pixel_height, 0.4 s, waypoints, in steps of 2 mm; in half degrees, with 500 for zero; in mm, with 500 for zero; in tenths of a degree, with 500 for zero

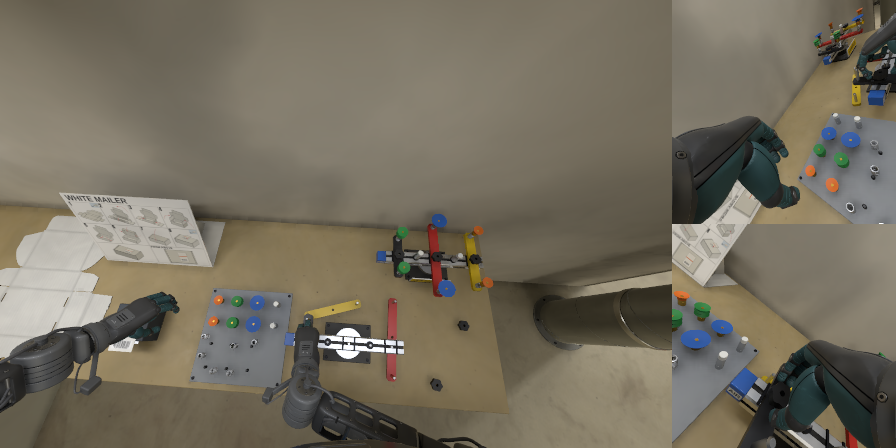R -90 813 -27, 0 100 0, -3 0 100, 40, tips 15 19 124, 24 74 125, 6 74 125, -10 40 64. L -455 697 29, -1 100 0, -56 0 -83, 45, tips 15 -17 124, 21 -77 126, 4 -77 125, -12 -77 122. Base. Camera 1796, 0 92 40, 100 0 0

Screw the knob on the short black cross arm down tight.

R305339491500415499499t500500500i500501500m500500500r500500502 L164318549500500500501t500500500i500500500m500500500r500500500 B500500500
